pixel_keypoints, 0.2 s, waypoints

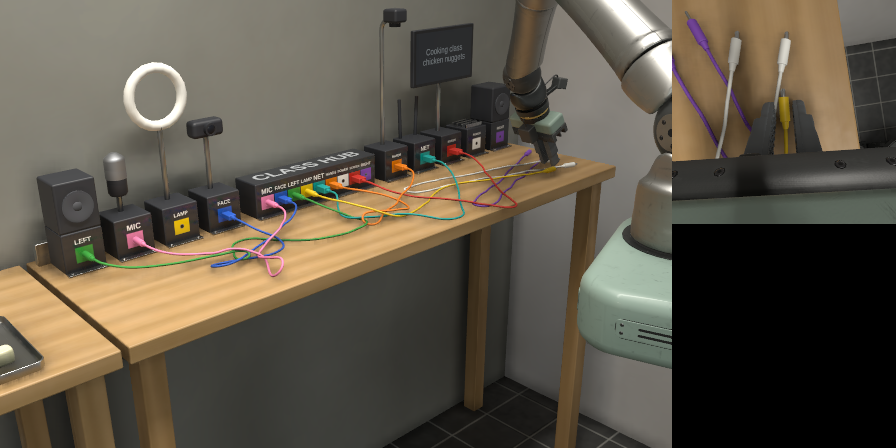R 472 -145 1672, 41 72 56, 58 26 -77, 16. Camera 497, -3 -94 -35

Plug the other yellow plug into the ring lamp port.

R696343501
